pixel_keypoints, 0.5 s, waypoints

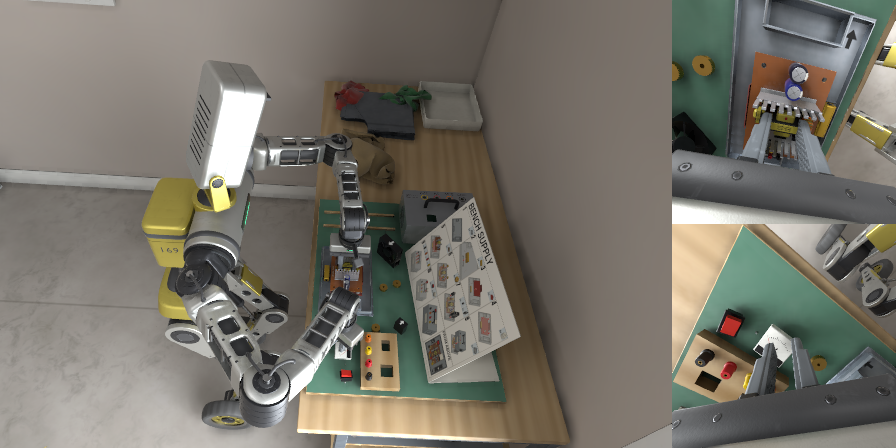R 6 313 1176, -5 64 77, -74 -54 40, 19. L 34 122 1328, -5 64 76, -100 -6 -2, 30. Base. Camera 1988, 5 -64 -76

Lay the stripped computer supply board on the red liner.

R504644500 L514526505507562505514563505 B500500500
